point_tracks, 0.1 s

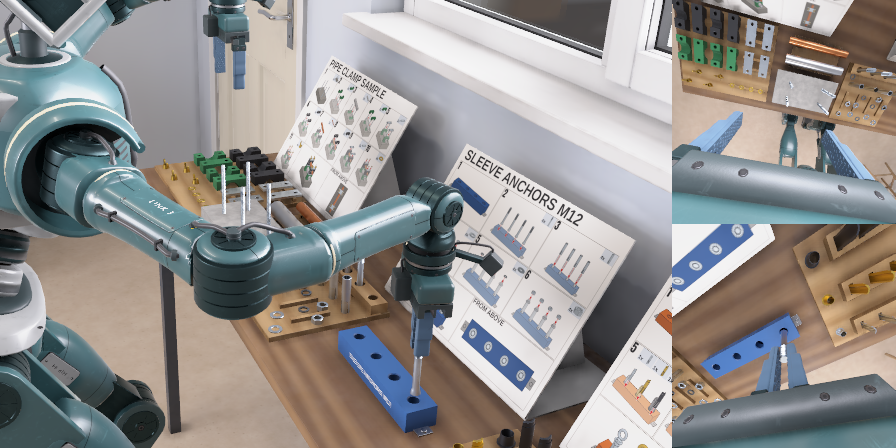R 116 166 1213, -4 91 42, 14 42 -90, 10. L -204 -287 1682, -3 91 42, 40 40 -82, 110. Base. Camera 1547, 4 -91 -42
0: (426.5, 266.1, 1.163)
1: (416.6, 337.3, 1.227)
2: (421.6, 349.1, 1.200)
10: (227.2, 10.1, 1.631)
11: (238.9, 82.4, 1.628)
12: (218.4, 64.8, 1.735)
base: (0.000, 0.000, 0.000)

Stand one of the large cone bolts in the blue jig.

0: (425.6, 267.9, 1.165)
1: (416.6, 341.0, 1.224)
2: (419.9, 348.9, 1.206)
10: (227.2, 10.2, 1.631)
11: (238.9, 82.4, 1.629)
12: (218.4, 64.8, 1.736)
